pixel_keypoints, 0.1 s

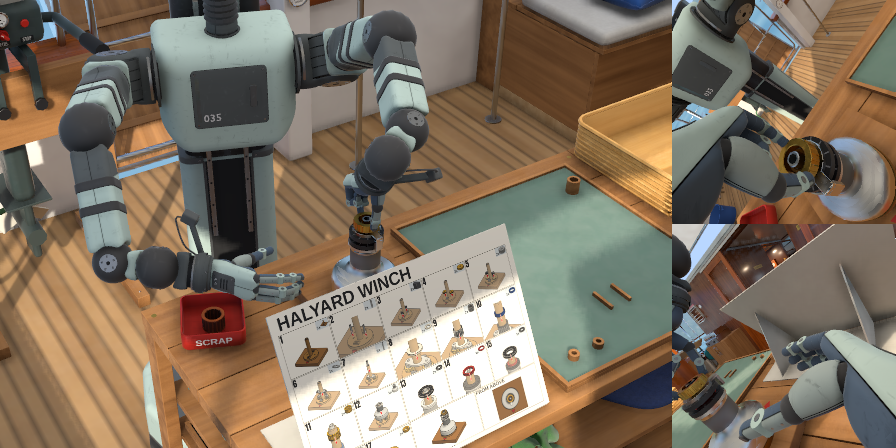R -88 68 1633, 82 -22 53, 56 48 -67, 80, tips 13 -7 104, 18 85 105, 3 86 105, -10 86 102. L 53 -12 1695, 0 81 58, 39 54 -75, 23, tips 14 -15 104, 11 -64 105, 6 -38 53, -8 -36 46. Base. Camera 1172, 0 -81 -59

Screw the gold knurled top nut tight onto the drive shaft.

R381588500431539499461583501t500500500i500500500m500500500r500500500 L531398500530495503530480497t501475493i504526493m500500500r500500500 B500500500
